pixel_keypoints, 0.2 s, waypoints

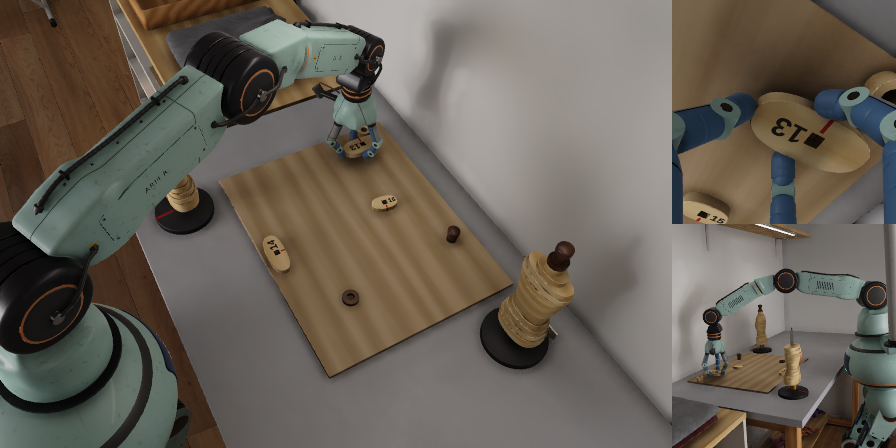R 38 -169 1284, -1 60 80, 88 -37 30, 45, tips 0 -29 146, 28 15 147, -27 15 147. Base. Camera 961, 2 -60 -80

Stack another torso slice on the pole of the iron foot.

R510280441497356445517342445t500503499i493497498m509497497 B501500500
